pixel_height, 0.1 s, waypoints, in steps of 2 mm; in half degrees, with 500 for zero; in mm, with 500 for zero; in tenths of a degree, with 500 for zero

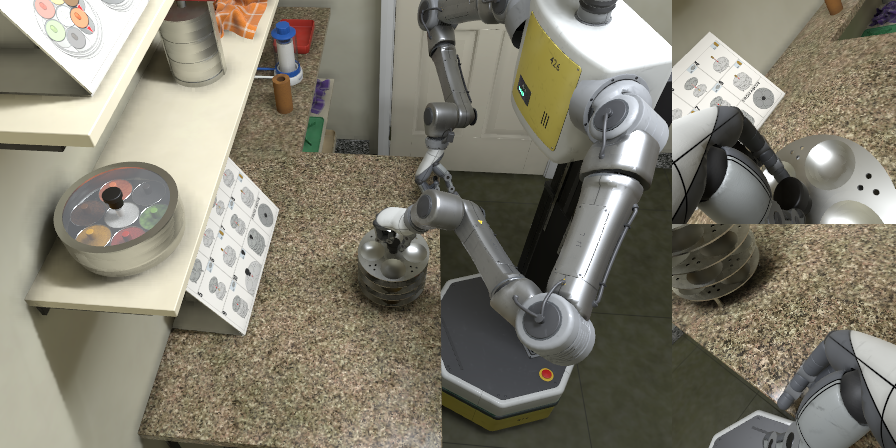R 260 1231 1110, 53 72 -44, -85 47 -25, 13, tips 15 30 134, 16 72 136, 7 47 80, -11 44 71. L 96 1106 858, -1 100 0, 81 0 -58, 14, tips 15 -29 134, 16 -71 135, 7 -47 73, -11 -43 64. Base. Camera 2141, -3 77 64, 100 4 0

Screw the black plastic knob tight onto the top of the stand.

R443197455500499500499t500500500i500500500m500500500r500500500 L393243515500545499487t502477493i504524492m500500497r500499497 B500500500
